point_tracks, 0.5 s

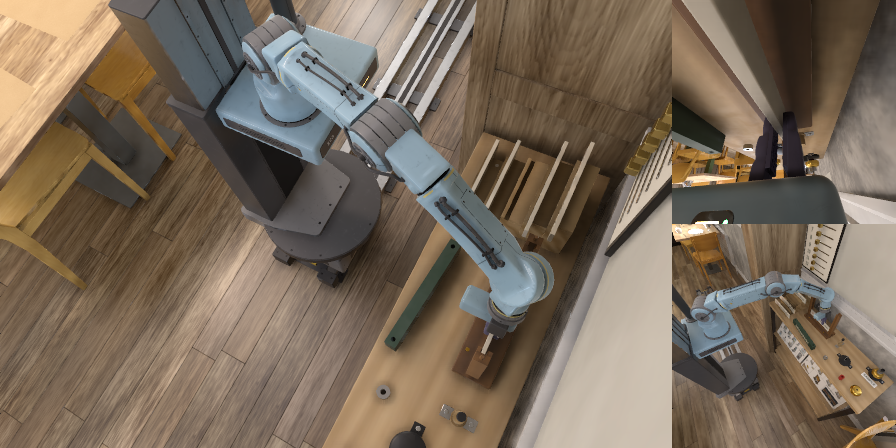R 306 207 1069, 0 61 80, 87 40 -30, 7. Base. Camera 2021, -15 -38 -91
0: (509.4, 299.7, 0.973)
1: (487.2, 327.4, 1.073)
2: (500.5, 333.8, 1.065)
base: (0.000, 0.000, 0.000)

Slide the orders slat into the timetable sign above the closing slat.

0: (510.3, 301.6, 0.981)
1: (485.3, 327.5, 1.082)
2: (504.4, 336.6, 1.070)
